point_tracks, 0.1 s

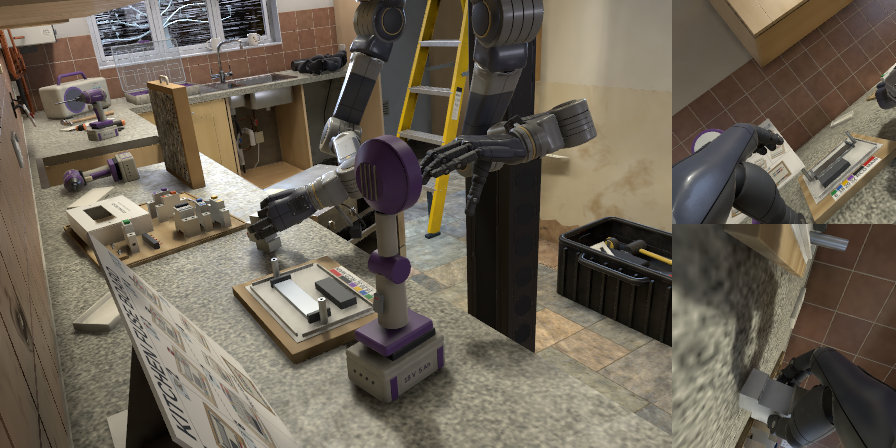R -156 8 1211, -63 24 73, -65 34 -68, 30, tips 14 23 124, 24 67 125, 6 68 125, -10 43 56, -22 42 51. L 182 -52 921, -54 82 17, 81 46 38, 96, tips 15 12 123, 21 -106 124, 4 -106 125, -13 -107 122, -28 -104 102. Base. Camera 1402, -10 -92 -37
0: (295.5, 212.5, 1.123)
1: (271.9, 222.8, 1.228)
2: (255.2, 230.6, 1.194)
3: (0.014, 0.023, 0.124)
4: (0.024, 0.067, 0.125)
5: (0.006, 0.068, 0.125)
6: (-0.010, 0.043, 0.056)
7: (-0.022, 0.042, 0.051)
10: (486.6, 130.3, 0.901)
11: (469.1, 207.9, 0.943)
12: (418.1, 174.6, 0.899)
13: (0.015, 0.012, 0.123)
14: (0.021, -0.106, 0.124)
15: (0.004, -0.106, 0.125)
16: (-0.013, -0.107, 0.122)
17: (-0.028, -0.104, 0.102)
base: (0.000, 0.000, 0.000)

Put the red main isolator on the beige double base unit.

0: (295.4, 212.5, 1.123)
1: (269.5, 223.9, 1.223)
2: (257.7, 229.5, 1.199)
3: (0.016, 0.043, 0.119)
4: (0.022, 0.057, 0.123)
5: (0.006, 0.059, 0.122)
7: (-0.021, 0.042, 0.051)
10: (486.8, 130.3, 0.901)
11: (469.2, 207.8, 0.943)
12: (418.3, 174.5, 0.899)
